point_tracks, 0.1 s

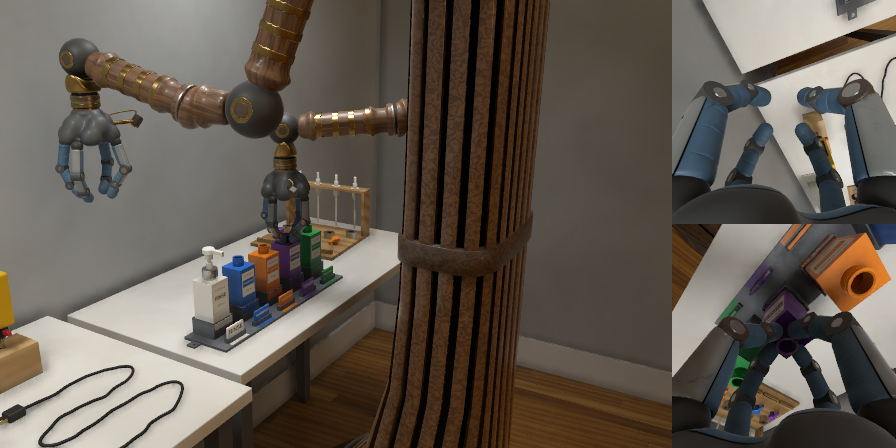R -129 31 1701, 1 96 29, -86 -14 50, 24, tips 0 -16 178, 20 0 175, 0 28 178, -22 -1 175. L -529 -74 1421, 0 95 30, 99 3 -10, 50, tips 0 35 178, 34 0 179, 0 -35 179, -35 0 179. Base. Camera 698, 0 -95 -30
0: (284.8, 190.4, 1.666)
1: (293.1, 235.9, 1.690)
2: (279.3, 233.3, 1.712)
3: (0.000, -0.016, 0.178)
4: (0.020, 0.000, 0.175)
5: (0.000, 0.028, 0.178)
6: (-0.022, -0.001, 0.175)
10: (88.5, 135.3, 1.384)
11: (110.1, 189.9, 1.417)
12: (79.6, 189.0, 1.424)
13: (0.000, 0.035, 0.178)
14: (0.034, 0.000, 0.179)
15: (0.000, -0.035, 0.179)
16: (-0.035, 0.000, 0.179)
base: (0.000, 0.000, 0.000)

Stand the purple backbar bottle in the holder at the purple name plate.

0: (284.9, 190.7, 1.666)
1: (294.0, 236.3, 1.689)
2: (278.6, 233.5, 1.713)
3: (0.000, -0.019, 0.178)
4: (0.023, 0.000, 0.175)
5: (0.000, 0.031, 0.178)
6: (-0.025, -0.001, 0.175)
10: (88.7, 135.2, 1.384)
11: (110.3, 189.8, 1.417)
12: (79.5, 188.9, 1.424)
14: (0.035, 0.000, 0.178)
15: (0.000, -0.035, 0.178)
16: (-0.035, 0.000, 0.178)
